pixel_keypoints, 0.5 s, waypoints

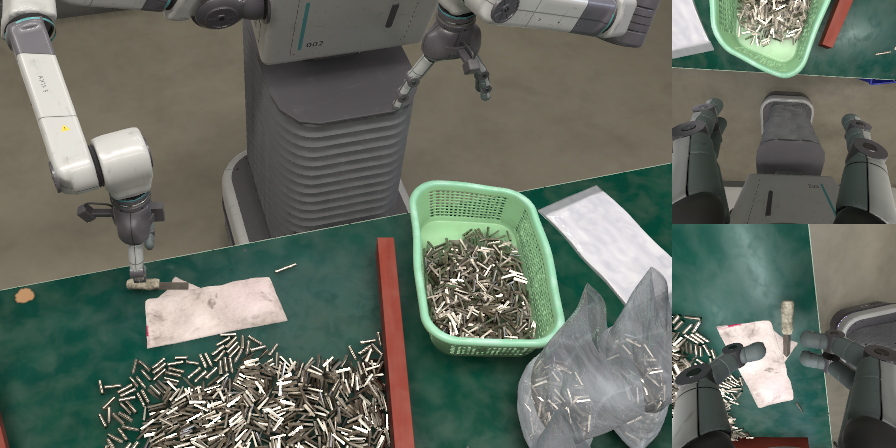R -316 58 1420, -6 65 76, -10 -76 64, 33, tips 0 -27 130, 12 23 130, -12 23 130. L 174 -212 1432, -5 64 76, -96 18 -21, 126, tips 0 75 145, 12 -74 147, -12 -74 147. Camera 1215, 5 -65 -76

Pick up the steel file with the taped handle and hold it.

R300494514308586511308545513t500501499i500501500m500501500 L615219500
